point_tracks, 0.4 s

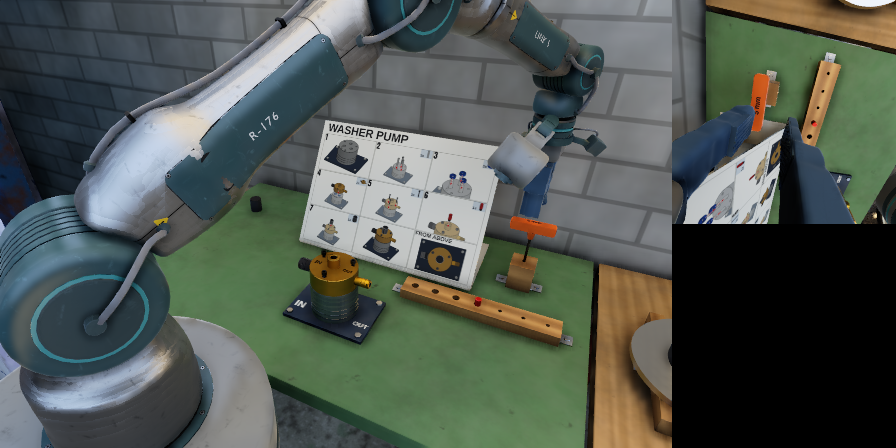R 358 -28 803, 0 86 52, -55 43 -71, 34. Base. Camera 601, -2 -85 -52
0: (546.0, 145.8, 0.741)
1: (533.4, 201.8, 0.823)
2: (526.4, 213.9, 0.784)
base: (0.000, 0.000, 0.000)

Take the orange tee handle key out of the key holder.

0: (565.1, 156.2, 0.757)
1: (550.1, 209.4, 0.841)
2: (547.4, 222.8, 0.800)
